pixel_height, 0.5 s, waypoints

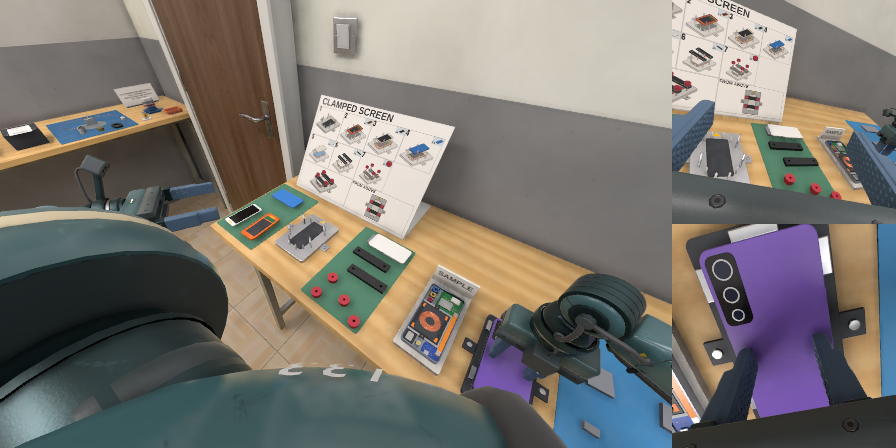R 322 478 141, 0 100 0, 77 0 -64, 47. L -234 264 345, 89 7 45, 46 -17 -87, 110. Base. Camera 513, 0 68 73, 100 0 0

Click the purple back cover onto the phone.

R506367014500499500500 B500500500
